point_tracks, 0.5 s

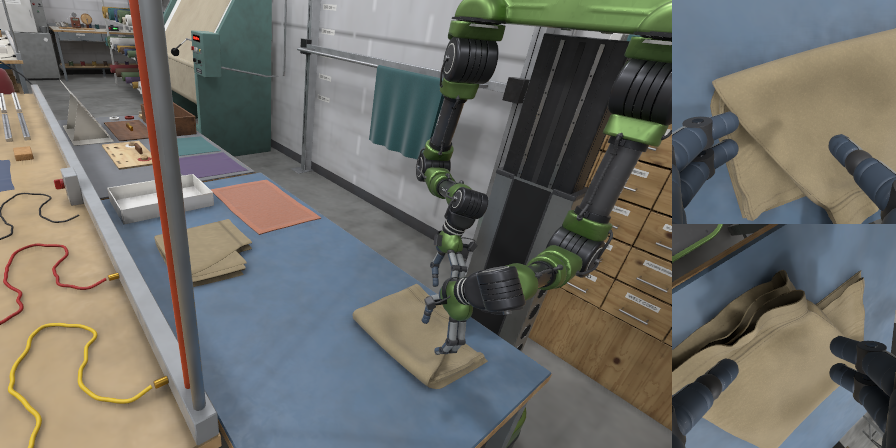R 305 167 1098, -13 99 -8, 32 -3 -95, 70, tips 0 -44 145, 12 43 146, -12 43 146. L 231 255 913, -27 79 55, -27 -61 74, 69, tips 0 44 145, 12 -42 146, -12 -43 147. Base. Camera 737, 8 -88 -47
0: (448.4, 240.0, 1.107)
1: (434.7, 280.6, 1.141)
2: (453.3, 284.2, 1.056)
3: (0.000, -0.044, 0.145)
4: (0.012, 0.043, 0.146)
5: (-0.012, 0.043, 0.146)
10: (456.6, 296.9, 0.847)
11: (425.4, 317.1, 0.946)
12: (442.9, 348.3, 0.880)
13: (0.000, 0.044, 0.145)
14: (0.012, -0.042, 0.146)
15: (-0.012, -0.043, 0.147)
base: (0.000, 0.000, 0.000)

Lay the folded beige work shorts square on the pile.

0: (429.4, 246.6, 1.071)
1: (419.2, 289.1, 1.104)
2: (410.0, 286.9, 1.026)
10: (455.9, 301.4, 0.836)
11: (424.2, 322.6, 0.933)
12: (446.0, 353.6, 0.870)
14: (0.012, -0.043, 0.146)
15: (-0.012, -0.043, 0.146)
